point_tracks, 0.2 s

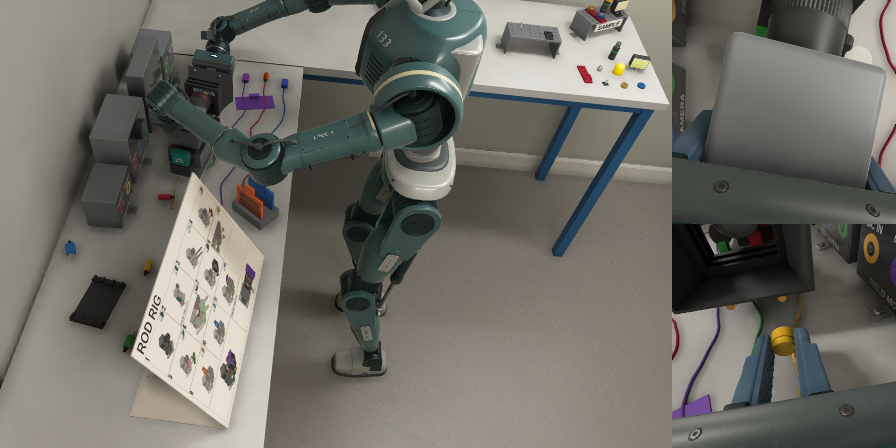R -362 -363 1777, -18 94 -30, -98 -19 0, 19. L -374 -229 1595, 1 22 98, 97 23 -6, 82. Base. Camera 1226, 10 -63 -77
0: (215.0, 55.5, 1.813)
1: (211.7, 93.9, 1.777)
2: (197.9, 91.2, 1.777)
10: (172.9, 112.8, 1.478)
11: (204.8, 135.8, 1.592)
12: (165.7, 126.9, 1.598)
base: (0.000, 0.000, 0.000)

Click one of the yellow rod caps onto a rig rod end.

0: (217.6, 58.7, 1.820)
1: (208.3, 94.5, 1.776)
2: (201.0, 92.9, 1.777)
10: (173.1, 114.7, 1.482)
11: (202.5, 136.9, 1.597)
12: (168.4, 129.2, 1.602)
